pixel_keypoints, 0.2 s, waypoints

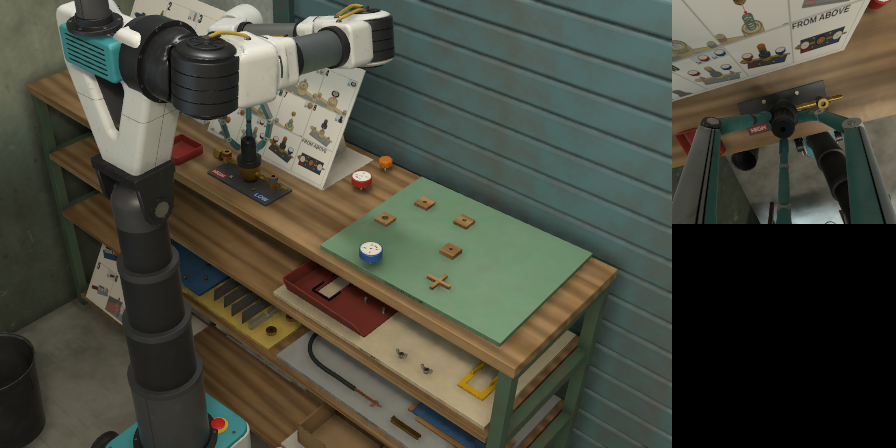R -207 -194 1980, -1 81 58, 4 58 -81, 44, tips 0 -29 199, 25 14 199, -24 14 200. Base. Camera 1971, 1 -81 -59

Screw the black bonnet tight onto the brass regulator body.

R409309500413368499412386502t500501499i499499500m500500500
